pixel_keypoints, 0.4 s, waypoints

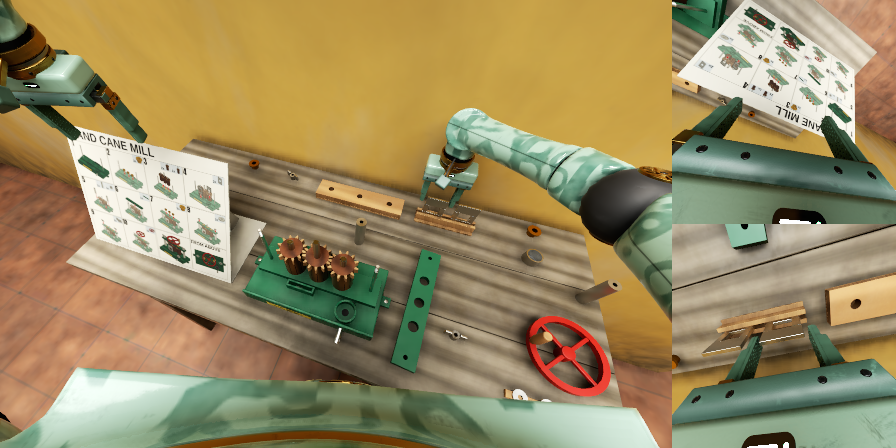R 270 -67 696, 1 59 81, -94 -26 20, 65. L -398 -157 449, 0 44 90, -100 -5 3, 110. Base. Camera 621, 0 -57 -82

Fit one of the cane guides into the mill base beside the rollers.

R616412504615468506584456504 L197261502234361501306366500 B500500500
